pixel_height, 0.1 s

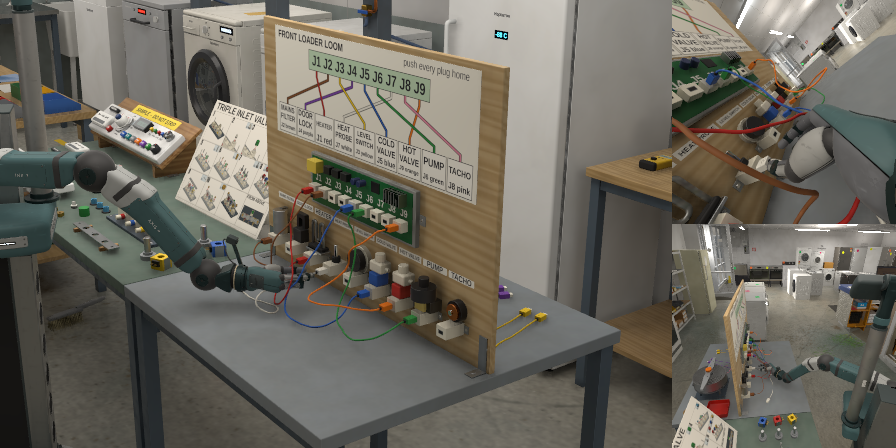R -79 915 2260, 87 5 48, 48 2 -88, 12, tips 15 28 124, 16 66 126, 6 44 75. Base. Camera 995, 0 33 94, 100 1 0

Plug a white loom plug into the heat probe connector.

R299273081500501500501t500499500i500500500m500500499 B500500500
